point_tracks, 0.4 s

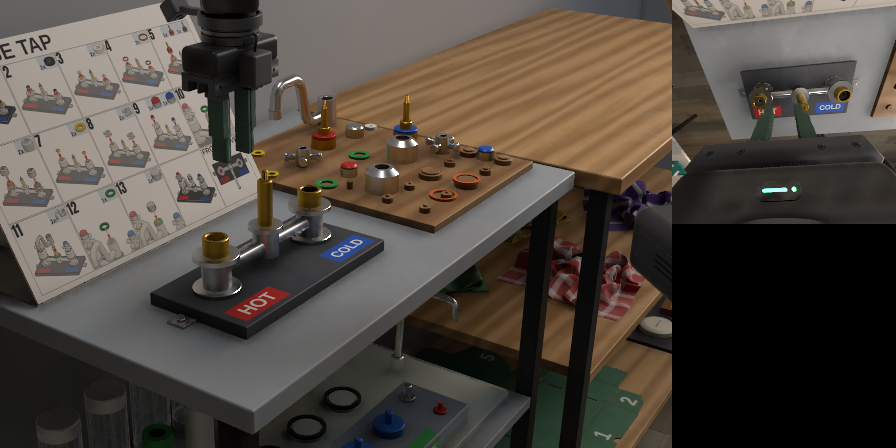R -116 -88 1143, -2 92 40, 56 -32 76, 30. Base. Camera 546, 1 -92 -40
0: (229.6, 39.9, 1.095)
1: (218.0, 151.0, 1.124)
2: (246.1, 139.5, 1.162)
base: (0.000, 0.000, 0.000)

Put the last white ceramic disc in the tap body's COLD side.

0: (263.0, 34.9, 1.187)
1: (251.7, 137.8, 1.216)
2: (276.7, 127.5, 1.253)
